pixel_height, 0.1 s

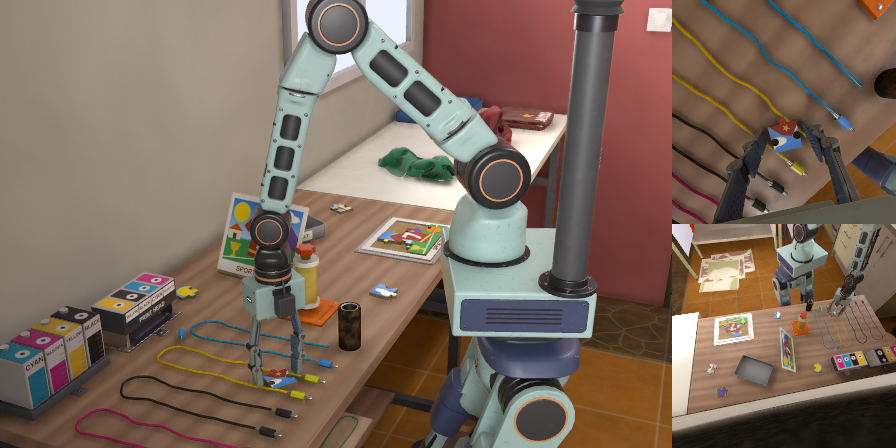R -117 769 1209, 0 100 -1, 86 1 52, 65. Base. Camera 795, 0 37 93, 100 1 0

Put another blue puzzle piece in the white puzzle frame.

R276368026500500500478
